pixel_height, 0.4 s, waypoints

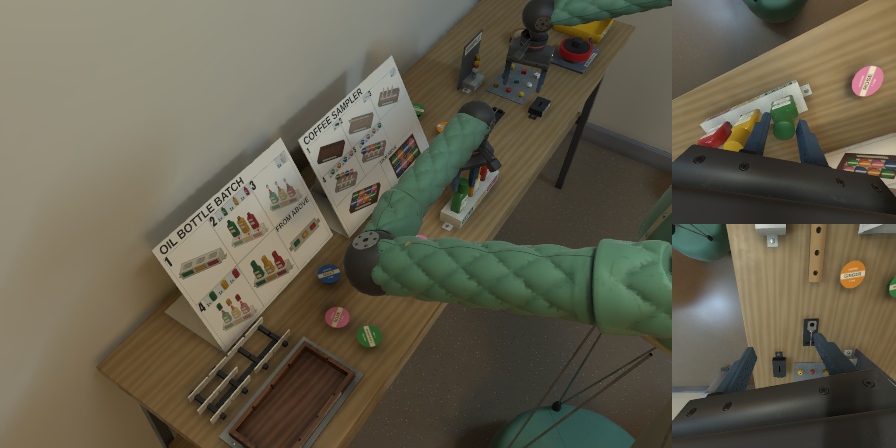R 506 1072 1443, 0 100 0, -92 0 40, 80. L 313 1149 1132, 1 100 0, -95 1 -31, 36. Base. Camera 1270, -1 75 66, 100 1 0

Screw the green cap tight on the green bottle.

R521082198500500500500 L462183121499406501500 B500499500
